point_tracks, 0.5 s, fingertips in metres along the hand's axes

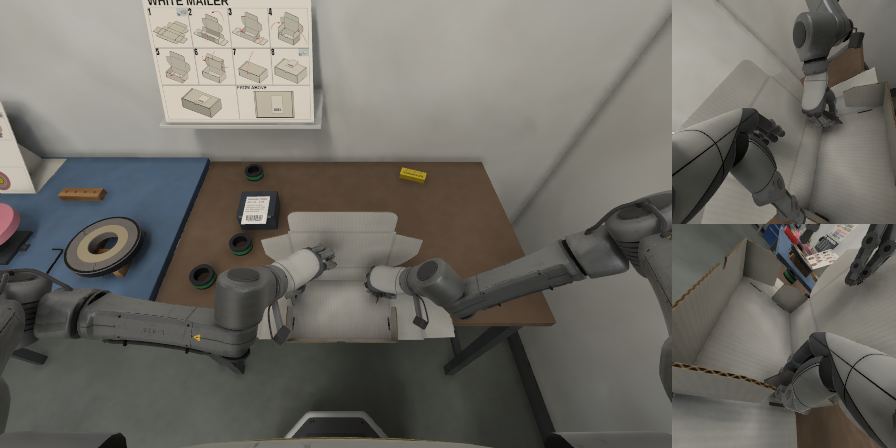R 120 190 810, 8 45 89, -92 -31 24, 0, tips 17 43 133, 23 56 134, 7 56 133, -11 56 131. L -58 128 679, 1 35 94, -74 63 -23, 104, tips 9 10 133, 25 -112 135, 7 -113 135, -13 -115 131. Base. Head 0 52. Camera 779, 0 -62 -78
0: (381.4, 280.0, 0.703)
1: (382.2, 293.3, 0.807)
2: (375.2, 290.6, 0.812)
3 thumb: (0.017, 0.043, 0.133)
4 index: (0.023, 0.056, 0.134)
5 middle: (0.007, 0.056, 0.133)
6 ring: (-0.011, 0.056, 0.131)
10: (304.6, 267.8, 0.567)
11: (289.2, 296.6, 0.665)
12: (330.1, 260.7, 0.693)
13 thumb: (0.009, 0.010, 0.133)
14 index: (0.025, -0.112, 0.135)
15 middle: (0.007, -0.113, 0.135)
16 ring: (-0.013, -0.115, 0.131)
base: (0.000, 0.000, 0.000)
head: (0.000, 0.899)

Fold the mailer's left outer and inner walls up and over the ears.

0: (381.4, 282.3, 0.710)
1: (382.4, 295.4, 0.814)
2: (375.4, 292.8, 0.819)
3 thumb: (0.020, 0.070, 0.121)
4 index: (0.021, 0.041, 0.127)
5 middle: (0.006, 0.051, 0.131)
6 ring: (-0.011, 0.053, 0.129)
10: (249.8, 303.6, 0.563)
11: (262.5, 320.7, 0.678)
12: (280.9, 269.8, 0.685)
16 ring: (-0.012, -0.114, 0.131)
head: (-0.001, 0.899)
